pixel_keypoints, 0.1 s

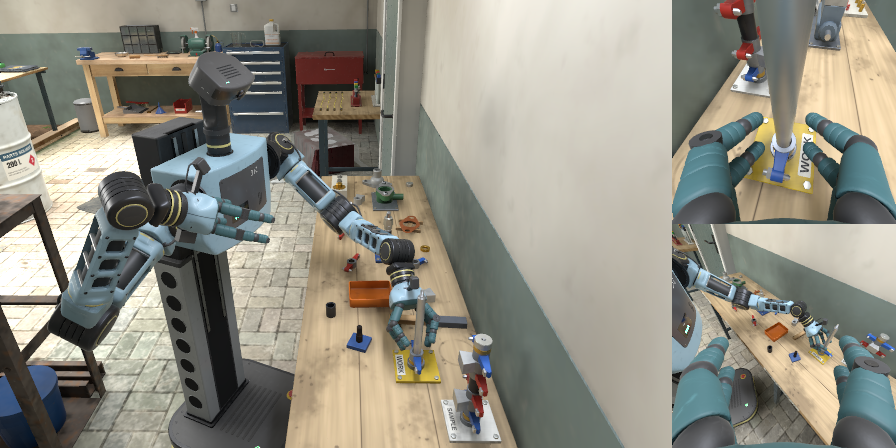R -173 -7 859, 64 12 76, 72 24 -65, 112, tips 19 -66 131, 19 66 131, -19 66 131, -19 -66 131. L 183 265 1050, 15 89 -43, -98 9 -15, 43, tips 19 30 131, 19 -29 131, -19 -30 131, -19 30 131. Base. Camera 800, -1 -89 -46

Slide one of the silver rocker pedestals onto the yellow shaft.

R350478501387481500428506500 L564582522561656522589651523t500500500i500500500m500500500r500500500 B500500500
